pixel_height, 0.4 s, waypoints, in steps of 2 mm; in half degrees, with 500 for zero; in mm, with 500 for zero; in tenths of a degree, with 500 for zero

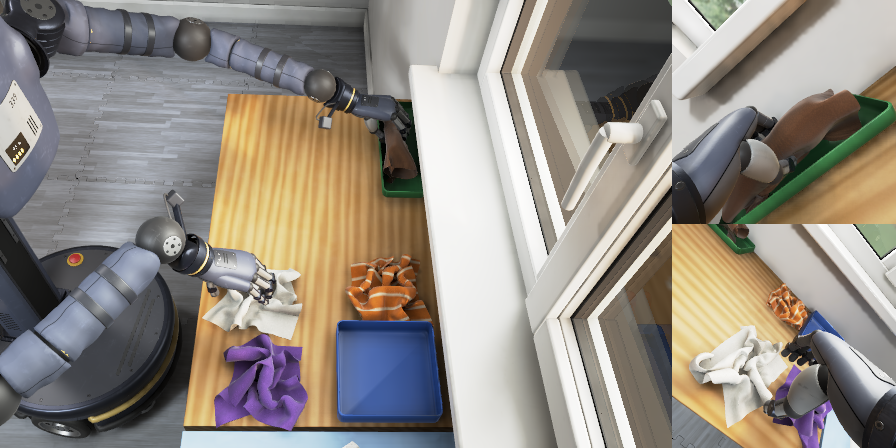R -126 972 564, 0 100 0, 98 0 18, 70, tips 15 4 125, 21 89 126, 4 89 125, -12 90 121, -27 91 108. L 197 1043 1023, 50 86 -8, -85 50 14, 15, tips 17 -33 124, 21 -64 125, 4 -61 124, -13 -61 122, -28 -62 110. Base. Camera 1846, 4 80 59, 100 -5 0

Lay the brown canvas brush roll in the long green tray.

R237287437500500500501t500500500i500500500m500500500r500500500l500500500 L395141397501498512485t500489497i500506499m500500500r500501500l500501500
